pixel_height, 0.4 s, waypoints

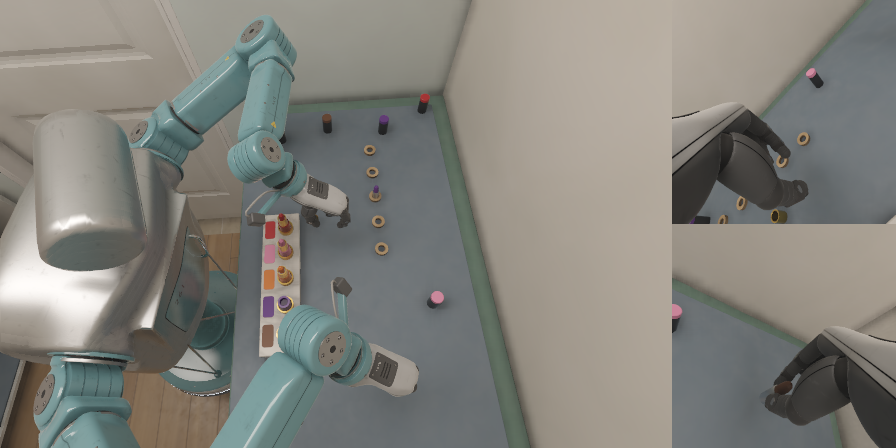R 64 646 42, 1 100 0, 92 -1 -39, 2, tips 16 35 124, 16 59 125, 6 45 63. L -35 663 323, 0 100 0, -100 0 5, 20, tips 15 -23 124, 15 -71 126, 6 -43 74. Base. Camera 799, -3 90 44, 100 3 0

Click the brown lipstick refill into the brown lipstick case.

R386372153500500500498t501514495i502487495m500500500 L327222136500500500499t500500500i500500500m500500500 B503513457
